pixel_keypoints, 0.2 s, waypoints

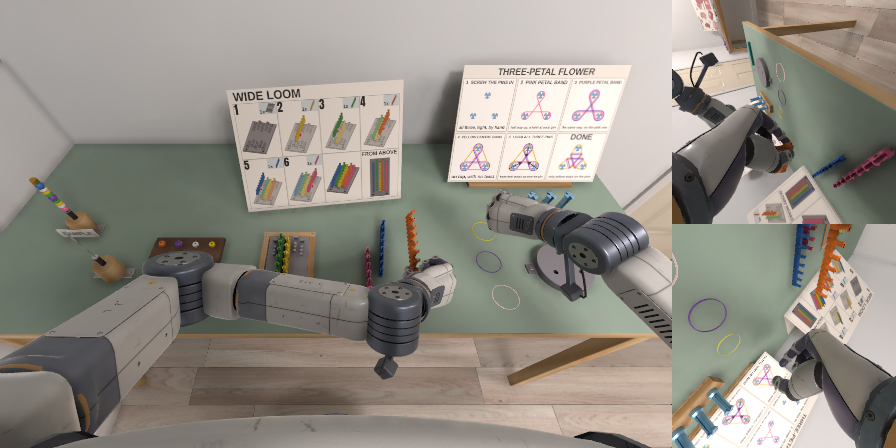R 364 -32 643, 39 -36 85, -91 -3 41, 7, tips 15 31 124, 16 63 125, 6 43 75, -10 40 66, -21 39 59. L 156 95 594, -9 -28 96, -98 -13 -13, 0, tips 15 -36 124, 16 -57 125, 6 -44 66, -9 -40 60, -20 -38 58. Base. Head 0 53. Camera 633, 0 -61 -80

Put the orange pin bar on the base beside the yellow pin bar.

R660527491646477497637484493t500500500i500500500m500500498r500500500l500500500 L567596561554541541562547541t501490497i502510496m500500501r500500499l500500500 B500500500 E497499
